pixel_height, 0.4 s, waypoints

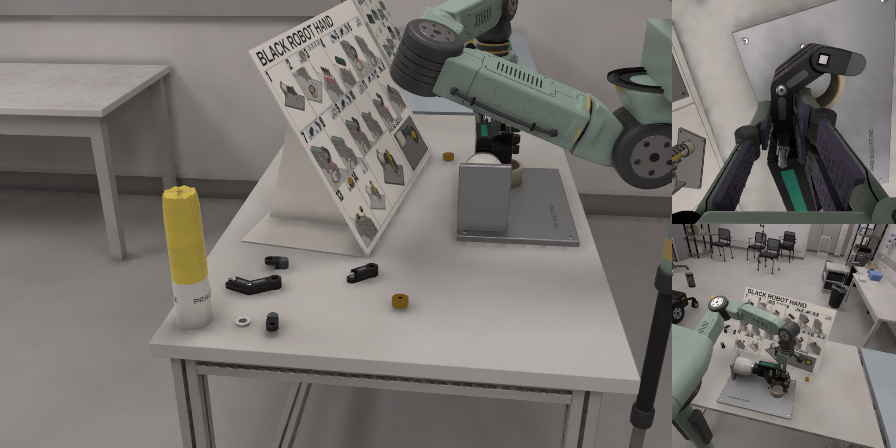R 300 476 1474, 0 100 1, 91 0 -41, 20. Base. Camera 609, -1 43 90, 100 2 0

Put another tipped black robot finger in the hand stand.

R486124133500500500510 B500500500
